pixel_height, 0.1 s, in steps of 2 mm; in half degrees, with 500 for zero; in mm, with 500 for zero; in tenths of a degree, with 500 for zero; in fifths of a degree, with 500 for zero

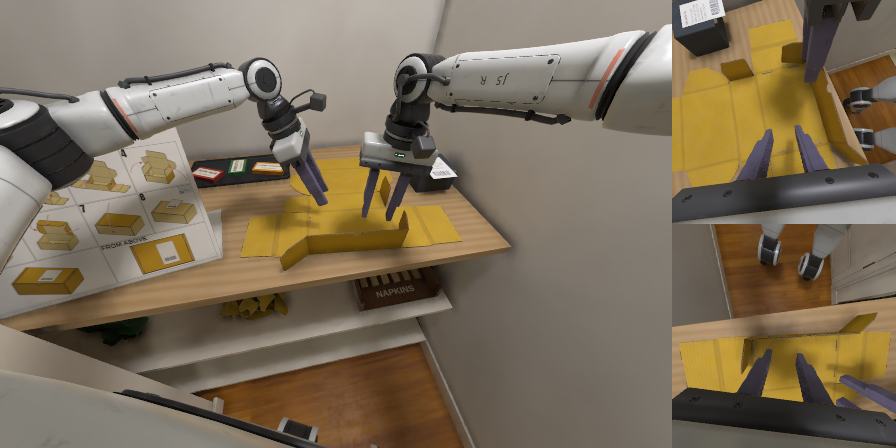R 93 340 376, -12 99 -2, -99 -12 9, 44. L -35 339 442, 37 93 0, 1 0 -100, 40. Base. Head 13 45. Camera 1296, 0 71 71, 100 0 0

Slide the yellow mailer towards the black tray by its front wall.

R373213478496517503500 L321193478 B500500500
